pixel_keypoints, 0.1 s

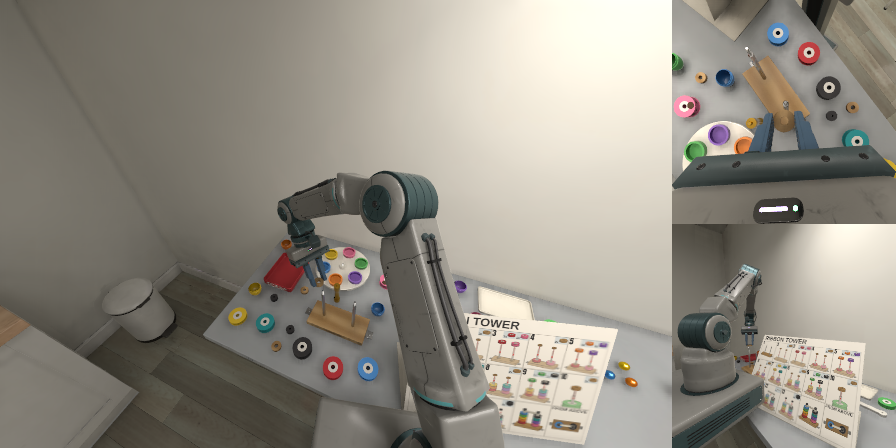R -53 164 739, 28 92 29, -80 39 -46, 27. Base. Camera 780, 0 -76 -65

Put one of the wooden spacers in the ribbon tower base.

R472533481487585475482591491 B500500500
